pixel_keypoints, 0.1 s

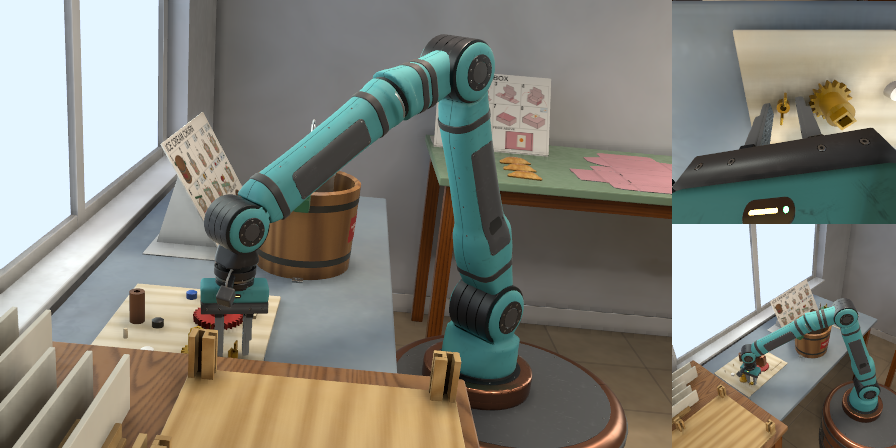R -178 211 1292, -7 95 32, -98 -1 -20, 32. Base. Camera 645, 8 -95 -31

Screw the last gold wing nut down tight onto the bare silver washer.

R399592503412686502381687502 B500500500
